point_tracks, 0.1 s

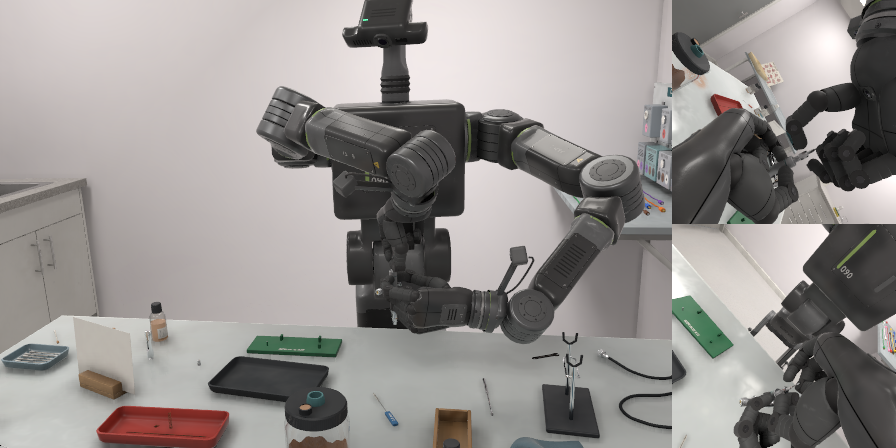R 92 69 980, 4 94 34, -13 -33 93, 7, tips 17 31 106, 18 63 108, 7 44 74, -10 40 66, -21 39 59. L 84 86 989, -71 -34 61, 69 -22 68, 0, tips 18 -36 106, 19 -55 108, 7 -45 62, -11 -43 55, -23 -42 51. Base. Camera 502, -4 -97 -24
0: (391.9, 194.6, 0.940)
1: (394.2, 269.8, 0.968)
2: (390.5, 263.1, 0.993)
3: (0.017, 0.031, 0.106)
4: (0.018, 0.063, 0.108)
5: (0.007, 0.044, 0.074)
6: (-0.010, 0.040, 0.066)
7: (-0.021, 0.039, 0.059)
10: (448.5, 308.3, 0.915)
11: (390.9, 274.8, 0.995)
12: (383.0, 278.3, 0.982)
13: (0.018, -0.036, 0.106)
14: (0.019, -0.055, 0.108)
15: (0.007, -0.045, 0.062)
16: (-0.011, -0.043, 0.055)
17: (-0.023, -0.042, 0.051)
base: (0.000, 0.000, 0.000)

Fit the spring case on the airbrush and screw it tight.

0: (392.2, 194.6, 0.942)
1: (394.2, 269.1, 0.971)
2: (391.7, 264.3, 0.990)
3: (0.017, 0.036, 0.106)
4: (0.018, 0.058, 0.108)
5: (0.007, 0.043, 0.073)
10: (448.8, 308.0, 0.915)
11: (391.2, 274.6, 0.996)
12: (383.3, 278.1, 0.982)
13: (0.020, -0.055, 0.095)
14: (0.024, -0.035, 0.090)
17: (-0.022, -0.042, 0.050)
